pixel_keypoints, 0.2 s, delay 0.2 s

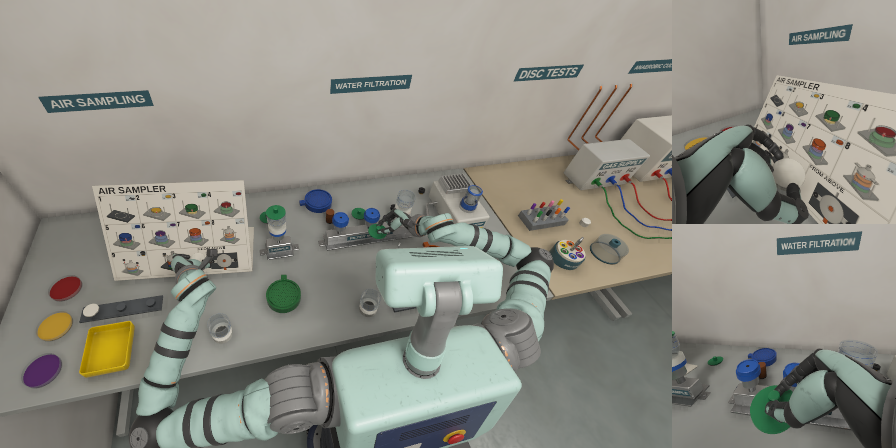R 136 11 1098, -76 45 48, -3 -75 66, 5, tips 13 26 104, 14 48 105, 6 38 53. L -372 94 959, 15 -8 99, 96 24 -13, 22, tips 13 -15 91, 14 -63 92, 5 -37 54. Base. Camera 996, 6 -66 -75

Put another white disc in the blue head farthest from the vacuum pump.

R576477500543506503542501497t501506499i501494499m500499501 L366535507399532502390526504t500498499i501505499m500500501 B500500500
